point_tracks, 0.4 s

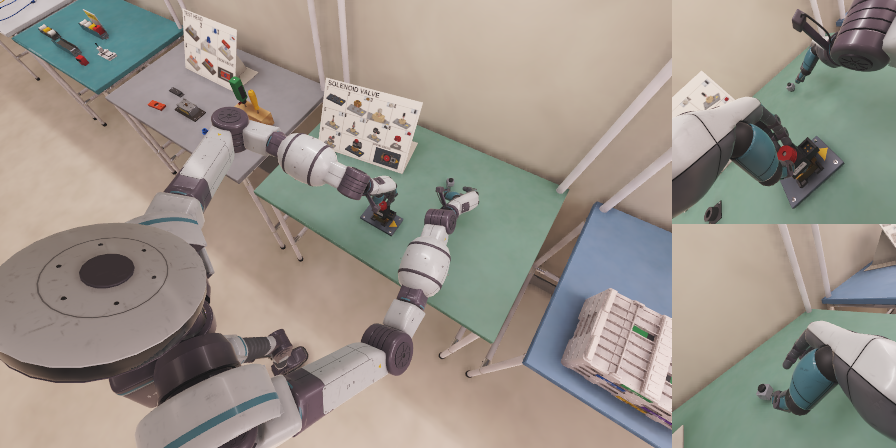R 469 -131 1247, 5 -44 90, 100 -5 -8, 28, tips 21 25 153, 22 91 155, 9 54 93. L 172 -77 1198, 8 47 88, -75 61 -26, 24, tips 22 -36 153, 34 -80 154, 8 -79 153. Base. Camera 1996, -9 -48 -87
0: (466.1, 200.8, 1.139)
1: (449.9, 189.6, 1.249)
2: (462.5, 188.8, 1.245)
3: (0.021, 0.025, 0.153)
4: (0.022, 0.091, 0.155)
5: (0.009, 0.054, 0.093)
10: (382.9, 183.7, 1.092)
11: (377.0, 205.9, 1.192)
12: (385.3, 198.9, 1.204)
13: (0.022, -0.036, 0.153)
14: (0.034, -0.080, 0.154)
15: (0.008, -0.079, 0.153)
base: (0.000, 0.000, 0.000)

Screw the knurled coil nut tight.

0: (466.4, 200.8, 1.140)
1: (450.2, 189.6, 1.250)
2: (462.8, 188.9, 1.246)
3: (0.021, 0.024, 0.153)
4: (0.021, 0.091, 0.155)
10: (382.8, 183.5, 1.093)
11: (377.3, 202.8, 1.199)
12: (385.1, 201.9, 1.198)
13: (0.022, -0.047, 0.150)
14: (0.033, -0.075, 0.153)
15: (0.009, -0.076, 0.152)
